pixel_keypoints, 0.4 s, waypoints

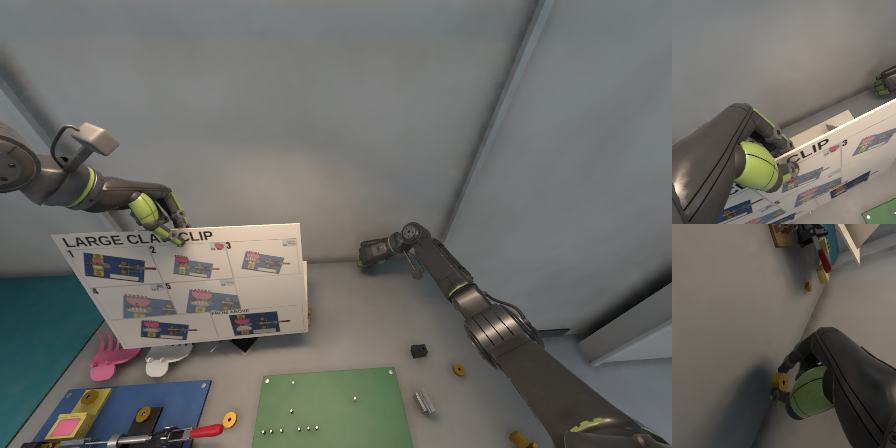R 107 140 789, -10 40 91, -98 13 -17, 9, tips 15 31 124, 16 65 125, 6 44 69, -10 40 61, -21 40 55. L -286 20 415, 34 79 52, 3 54 -84, 0, tips 16 -33 125, 23 -48 125, 5 -46 124, -10 -42 58, -22 -41 52. Base. Head -3 39. Camera 635, 0 -78 -63

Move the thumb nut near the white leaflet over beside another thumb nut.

R559548384550565398544566400t501510497i501490497m500500496r500500497l500501497 L294428497343520497349510498t501494498i499502499m500503498r500500500l501501501 B500500500
